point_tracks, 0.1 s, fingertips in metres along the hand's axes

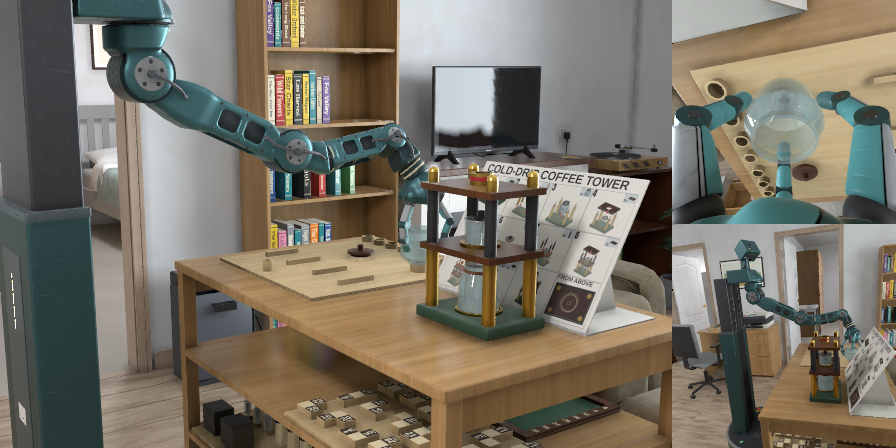R 191 41 1899, 1 98 18, -99 -2 13, 85, tips 0 -50 153, 44 25 152, -44 25 152. Base. Camera 1273, -1 -98 -18
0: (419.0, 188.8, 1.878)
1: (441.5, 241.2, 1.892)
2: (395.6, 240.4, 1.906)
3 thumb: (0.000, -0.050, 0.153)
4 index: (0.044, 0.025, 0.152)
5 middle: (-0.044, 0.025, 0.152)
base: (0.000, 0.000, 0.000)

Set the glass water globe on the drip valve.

0: (419.0, 189.0, 1.878)
1: (437.2, 241.3, 1.893)
2: (400.1, 240.7, 1.905)
3 thumb: (0.000, -0.027, 0.147)
4 index: (0.015, 0.009, 0.144)
5 middle: (-0.015, 0.009, 0.144)
